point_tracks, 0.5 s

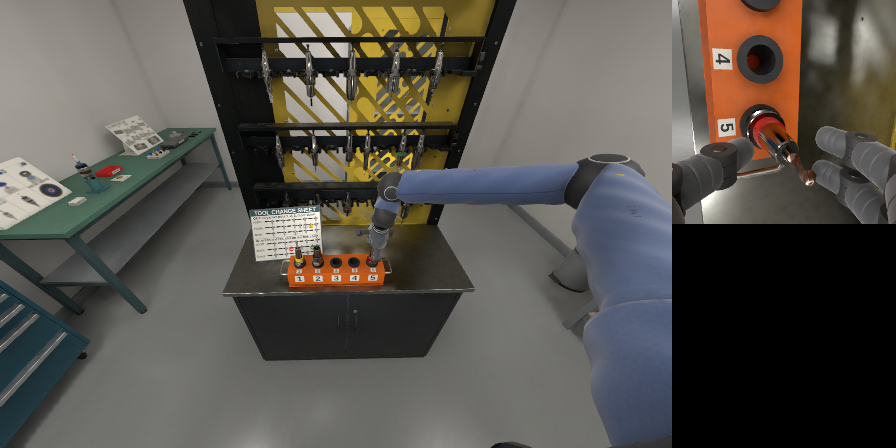R 159 100 936, 1 50 87, 3 -87 50, 49, tips 0 -37 177, 15 36 178, -15 35 178. Base. Camera 840, 0 -78 -62
0: (377.2, 233.9, 0.832)
1: (373.4, 254.8, 0.919)
2: (372.5, 239.5, 0.954)
3: (0.000, -0.037, 0.177)
4: (0.015, 0.036, 0.178)
5: (-0.015, 0.035, 0.178)
base: (0.000, 0.000, 0.000)

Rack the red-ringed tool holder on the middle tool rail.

0: (376.3, 240.7, 0.852)
1: (372.6, 260.5, 0.939)
2: (371.7, 245.3, 0.974)
